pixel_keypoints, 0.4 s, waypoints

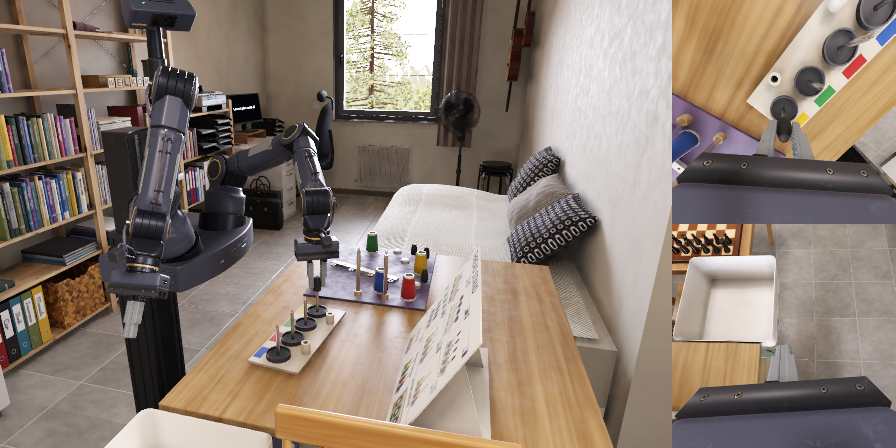R -420 220 971, -9 97 -24, -98 -5 16, 0. L -51 156 1273, 0 95 31, -97 7 -23, 20. Base. Camera 1465, 0 -95 -31

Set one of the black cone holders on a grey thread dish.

R306572500300660499290659500 L480554515475616515485614513 B500500500
